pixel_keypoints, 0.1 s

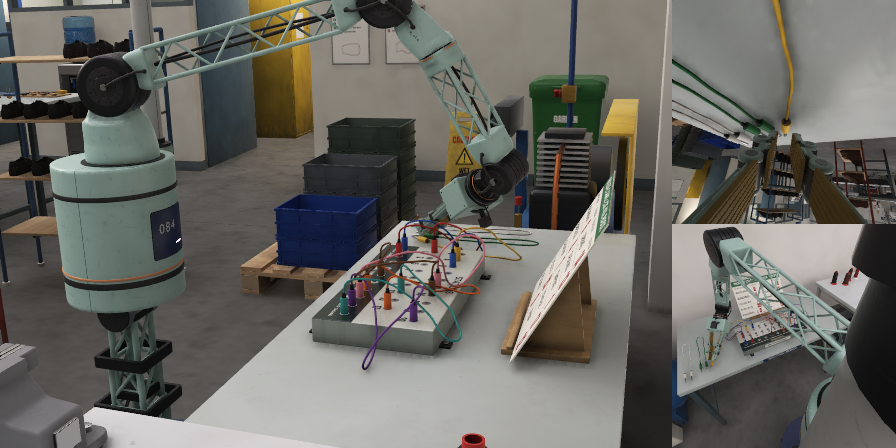R 244 7 2159, -42 38 82, -84 16 -51, 21. Base. Camera 633, -4 -96 -26

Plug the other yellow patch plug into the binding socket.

R616483502597504502585509502 B500500500
